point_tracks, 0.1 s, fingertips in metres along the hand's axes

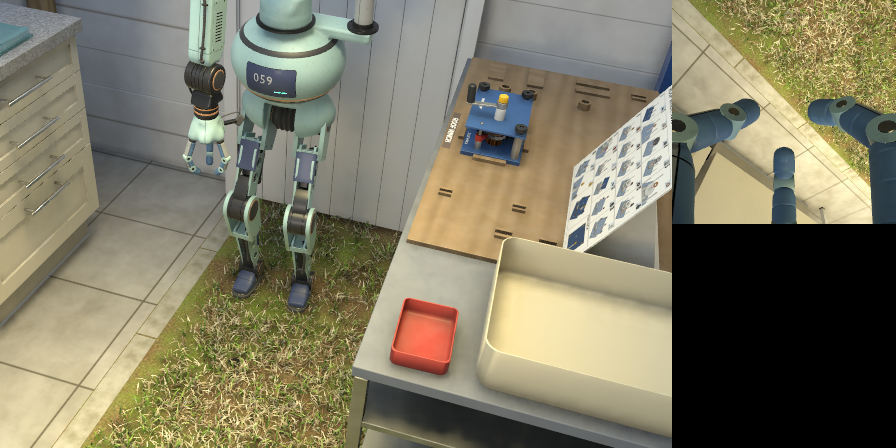R -325 -146 1866, -8 79 60, 3 61 -79, 42, tips 0 -29 147, 25 14 146, -25 15 147. Base. Camera 1755, 8 -80 -59
0: (205.9, 124.2, 1.793)
1: (208.6, 159.0, 1.890)
2: (206.0, 172.2, 1.841)
3 thumb: (0.000, -0.029, 0.147)
4 index: (0.025, 0.014, 0.146)
5 middle: (-0.025, 0.015, 0.147)
base: (0.000, 0.000, 0.000)

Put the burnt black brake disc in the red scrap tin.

0: (213.2, 144.1, 1.828)
1: (216.7, 177.7, 1.924)
2: (212.1, 190.7, 1.875)
4 index: (0.025, 0.014, 0.147)
